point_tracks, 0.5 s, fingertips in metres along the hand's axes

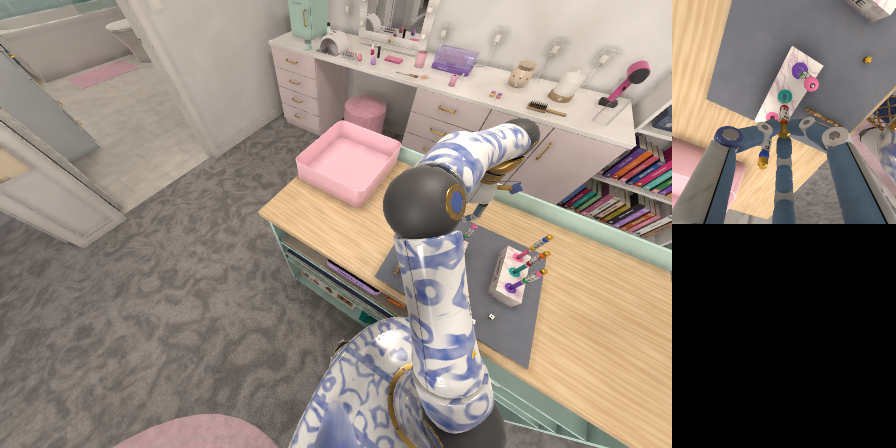R 355 -32 654, 0 55 84, -58 68 -44, 10, tips 0 -13 146, 11 6 146, -12 7 146. Base. Camera 716, 0 -56 -83
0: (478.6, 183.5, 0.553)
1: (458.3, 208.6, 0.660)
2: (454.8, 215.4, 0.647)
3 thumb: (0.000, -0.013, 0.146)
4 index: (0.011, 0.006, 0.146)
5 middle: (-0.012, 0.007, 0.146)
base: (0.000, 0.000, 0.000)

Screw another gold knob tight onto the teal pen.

0: (478.3, 183.8, 0.554)
1: (458.5, 208.3, 0.662)
2: (454.3, 216.4, 0.647)
3 thumb: (0.000, -0.016, 0.147)
4 index: (0.014, 0.007, 0.147)
5 middle: (-0.015, 0.008, 0.147)
